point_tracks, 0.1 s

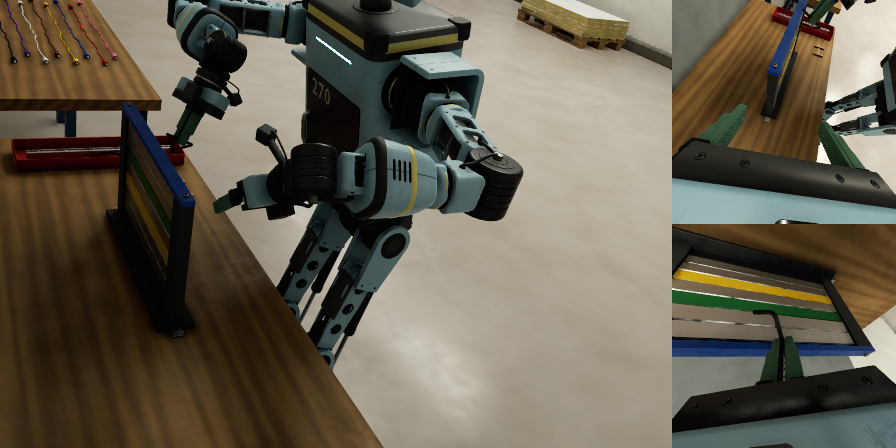R -331 -182 1452, -46 89 1, 81 42 -42, 4. L -148 -36 1158, -56 18 81, 80 -14 58, 100. Base. Camera 946, 20 -85 -49
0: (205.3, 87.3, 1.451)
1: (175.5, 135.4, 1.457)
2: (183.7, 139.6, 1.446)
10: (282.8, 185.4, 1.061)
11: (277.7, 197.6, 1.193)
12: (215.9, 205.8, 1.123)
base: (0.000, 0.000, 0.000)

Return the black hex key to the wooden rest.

0: (202.1, 86.1, 1.476)
1: (176.3, 135.0, 1.490)
2: (184.3, 138.7, 1.488)
10: (282.6, 185.7, 1.062)
11: (277.7, 197.8, 1.194)
12: (215.8, 206.2, 1.124)
